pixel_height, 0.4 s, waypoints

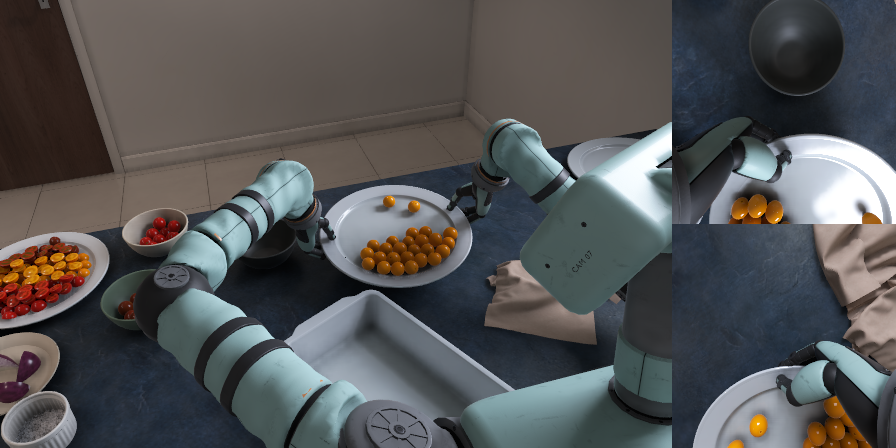R 177 623 907, -75 46 47, 45 88 -15, 0, tips 15 47 97, 21 57 107, 3 61 109. L -37 628 840, 67 46 58, 42 -88 22, 1, tips 16 -48 97, 18 -59 107, 4 -63 110. Camera 712, -3 58 81, 100 6 0

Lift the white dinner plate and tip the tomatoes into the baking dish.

R455199130499500501500t504516488i498488498m500491497 L337227123500500501499t504483487i499513497m500510497
